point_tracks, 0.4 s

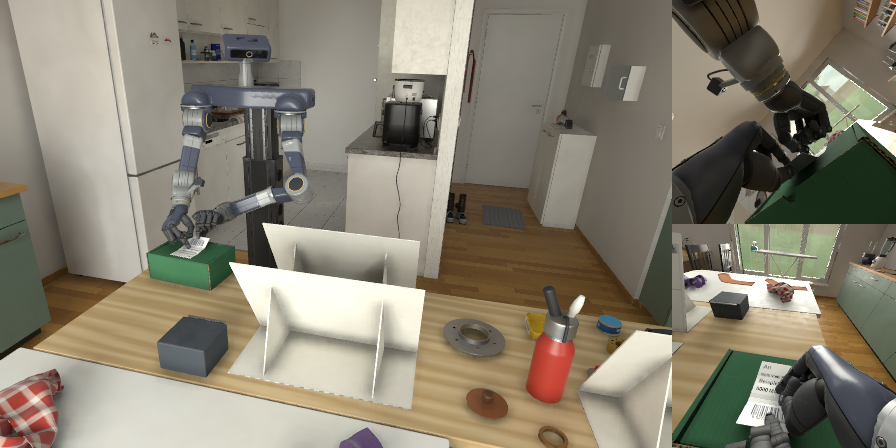R -481 69 1387, 42 90 10, -47 31 -82, 0, tips 21 44 80, 17 48 125, 6 43 74, -10 40 66, -22 39 60. L -455 42 1426, -3 77 -63, 11 63 77, 0, tips 16 -40 124, 17 -52 125, 6 -45 66, -10 -41 59, -21 -41 53. Base. Camera 687, 3 -93 -36
0: (170.1, 210.6, 1.375)
1: (189.2, 243.0, 1.395)
2: (184.6, 245.2, 1.378)
3: (0.021, 0.044, 0.080)
4: (0.017, 0.048, 0.125)
5: (0.006, 0.043, 0.074)
6: (-0.010, 0.040, 0.066)
7: (-0.022, 0.039, 0.060)
10: (206.5, 208.6, 1.502)
11: (199.7, 237.4, 1.434)
12: (197.6, 233.8, 1.418)
13: (0.016, -0.040, 0.124)
14: (0.017, -0.052, 0.125)
15: (0.006, -0.045, 0.066)
16: (-0.010, -0.041, 0.059)
17: (-0.021, -0.041, 0.053)
base: (0.000, 0.000, 0.000)

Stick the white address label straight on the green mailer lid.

0: (170.5, 213.8, 1.379)
1: (189.5, 246.1, 1.399)
2: (184.8, 248.3, 1.383)
5: (0.006, 0.043, 0.075)
10: (206.4, 208.9, 1.502)
11: (199.6, 237.8, 1.433)
12: (197.5, 234.1, 1.418)
13: (0.016, -0.044, 0.123)
14: (0.017, -0.047, 0.123)
16: (-0.011, -0.042, 0.059)
